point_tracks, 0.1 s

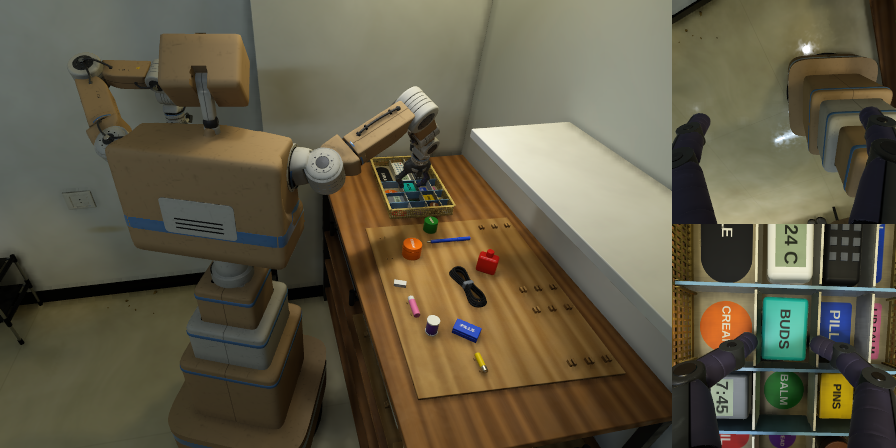R 273 -144 1576, -5 50 87, 99 -6 10, 45, tips 0 -31 146, 0 31 146. L -514 -214 1466, -1 80 60, 98 12 -15, 126, tips 0 75 146, 0 -74 147. Base. Camera 882, 1 -80 -60
0: (416.6, 163.5, 1.472)
1: (400.8, 184.2, 1.573)
2: (418.2, 183.2, 1.579)
3: (0.000, -0.031, 0.146)
4: (0.000, 0.031, 0.146)
10: (176.8, 127.4, 1.394)
11: (204.3, 162.5, 1.455)
12: (164.6, 158.1, 1.477)
13: (0.000, 0.075, 0.146)
14: (0.000, -0.074, 0.147)
base: (0.000, 0.000, 0.000)

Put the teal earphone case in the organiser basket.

0: (417.0, 162.9, 1.471)
1: (400.3, 183.7, 1.571)
2: (419.2, 182.7, 1.578)
4: (0.000, 0.037, 0.147)
10: (176.9, 127.4, 1.394)
11: (204.4, 162.5, 1.455)
12: (164.7, 158.1, 1.477)
